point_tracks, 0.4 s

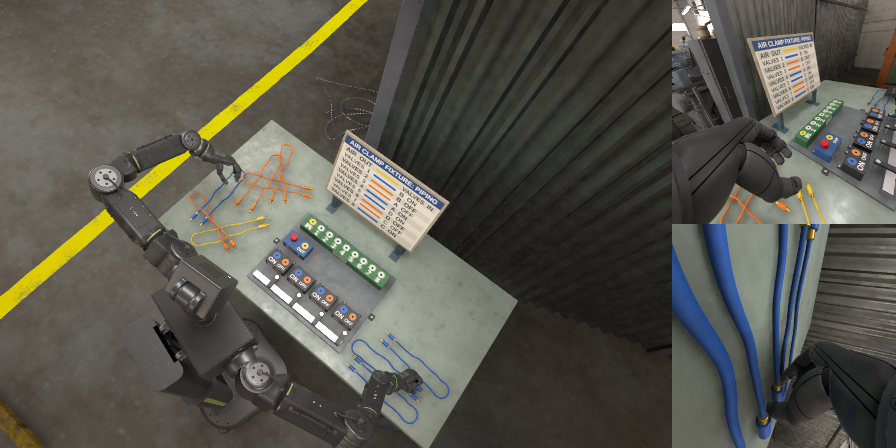R 296 600 1583, 59 71 40, 59 -71 39, 14, tips 12 21 104, 13 57 105, 5 37 62, -8 34 56, -18 33 50. L -376 -158 1546, 14 83 54, -92 31 -24, 24, tips 13 -21 104, 18 -58 105, 3 -58 105, -10 -58 102, -23 -60 92. Base. Camera 1652, 10 -42 -90
0: (398.4, 367.2, 1.535)
1: (413.1, 389.7, 1.577)
2: (417.8, 381.9, 1.590)
3: (0.012, 0.021, 0.104)
4: (0.013, 0.057, 0.105)
5: (0.005, 0.037, 0.062)
6: (-0.008, 0.034, 0.056)
7: (-0.018, 0.033, 0.050)
10: (221.0, 148.3, 1.481)
11: (224.3, 180.8, 1.541)
12: (236.4, 177.3, 1.552)
13: (0.013, -0.021, 0.104)
14: (0.018, -0.058, 0.105)
15: (0.003, -0.058, 0.105)
16: (-0.010, -0.058, 0.102)
17: (-0.023, -0.060, 0.092)
base: (0.000, 0.000, 0.000)

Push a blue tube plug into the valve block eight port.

0: (398.1, 367.4, 1.539)
1: (412.8, 389.8, 1.581)
2: (417.5, 382.0, 1.594)
3: (0.012, 0.021, 0.105)
4: (0.013, 0.058, 0.105)
10: (221.0, 148.3, 1.481)
11: (224.4, 180.8, 1.541)
12: (236.4, 177.3, 1.552)
13: (0.013, -0.021, 0.105)
16: (-0.010, -0.059, 0.102)
17: (-0.023, -0.061, 0.091)
